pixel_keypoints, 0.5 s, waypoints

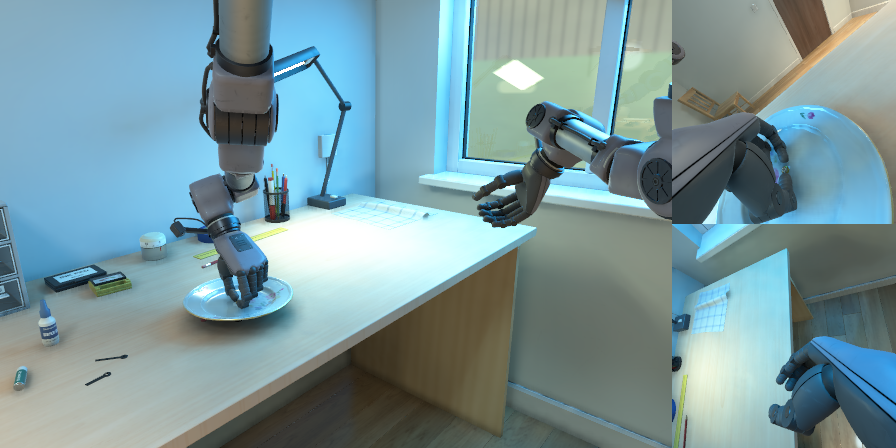R 303 -45 1006, -89 34 32, 46 57 68, 27, tips 15 26 124, 22 68 126, 5 68 125, -13 68 122, -33 69 110. L -184 155 933, 2 96 29, -68 -20 70, 6, tips 15 -30 108, 22 -58 110, 5 -44 69, -11 -41 61, -27 -38 55. Base. Camera 430, -2 -96 -29

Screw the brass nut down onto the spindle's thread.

R702435500641455498647477502t500501500i500500500m500500500r500501500l501500500 L398528499398613499410619499t500505500i500492500m500500505r500501505l500501504
